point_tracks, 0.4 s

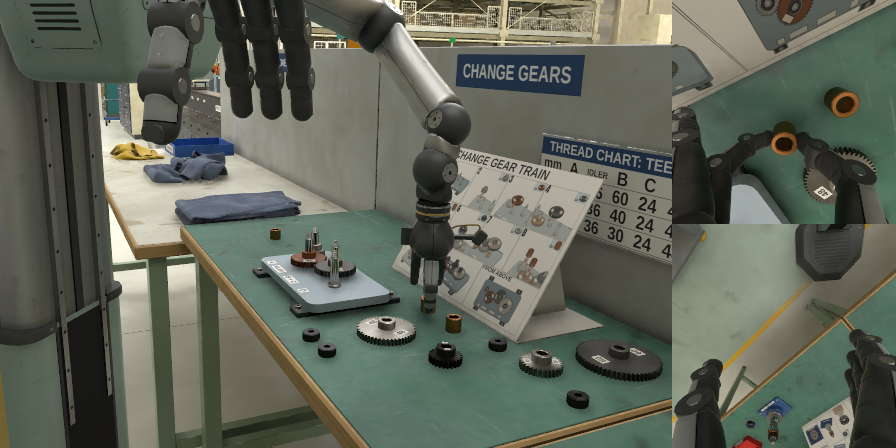R -67 -74 396, -2 97 25, 28 -24 93, 126, tips 0 -75 145, 23 74 147, 0 74 147, -23 74 147. L 166 134 1162, -1 97 25, -9 25 -96, 19, tips 0 20 144, 23 -92 138, 0 -17 145, -23 -91 138. Base. Camera 450, 2 -97 -25
0: (220.9, -114.2, 0.366)
1: (162.2, 110.8, 0.328)
2: (270.6, 95.6, 0.464)
3: (0.000, -0.075, 0.145)
4: (0.023, 0.074, 0.147)
5: (0.000, 0.074, 0.147)
6: (-0.023, 0.074, 0.147)
10: (430.9, 233.0, 1.131)
11: (428.2, 301.7, 1.143)
12: (427.1, 293.8, 1.180)
13: (0.000, 0.020, 0.144)
14: (0.023, -0.092, 0.138)
15: (0.000, -0.017, 0.145)
16: (-0.023, -0.091, 0.138)
base: (0.000, 0.000, 0.000)

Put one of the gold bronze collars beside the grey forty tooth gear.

0: (220.3, -114.4, 0.366)
1: (161.3, 110.5, 0.328)
2: (269.9, 95.5, 0.464)
10: (407.1, 197.1, 1.136)
11: (404.5, 264.6, 1.154)
12: (403.0, 260.4, 1.177)
13: (0.000, -0.010, 0.128)
14: (0.023, -0.090, 0.140)
15: (0.000, 0.025, 0.118)
16: (-0.023, -0.086, 0.142)
